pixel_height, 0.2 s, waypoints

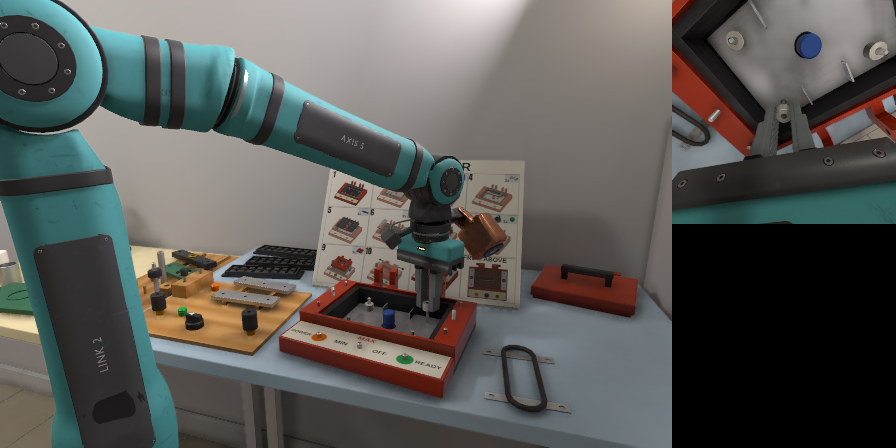R 159 323 702, 0 100 0, -66 0 75, 16. Camera 368, -1 24 97, 100 2 0

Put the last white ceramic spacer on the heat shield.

R427308032500500500484
